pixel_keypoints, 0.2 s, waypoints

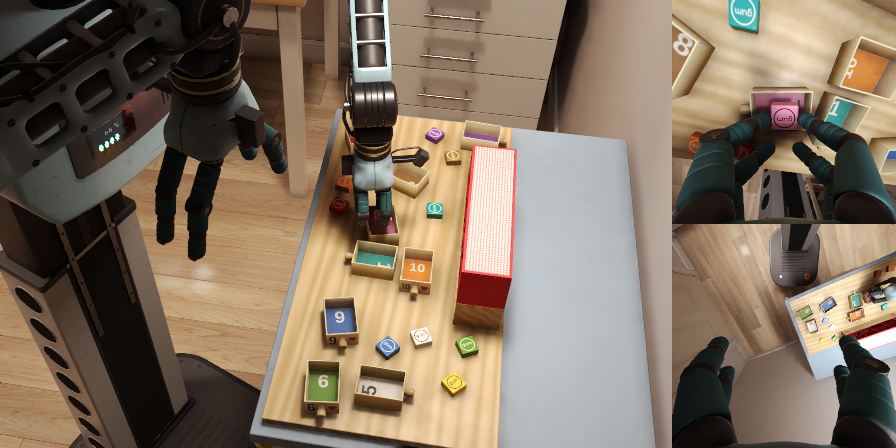R -108 -28 780, 0 67 74, 53 -63 56, 112, tips 19 -66 131, 19 66 131, -19 66 131, -19 -66 131. L 60 -19 1369, 2 73 68, 8 68 -73, 25, tips 19 21 131, 19 -20 131, -19 -17 130, -19 18 130. Base. Camera 1873, -1 -67 -74

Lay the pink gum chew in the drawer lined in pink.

R373310500345520500427396500 L535407507535499511533480503t500498499i500503499m500500500r500500500 B500500500
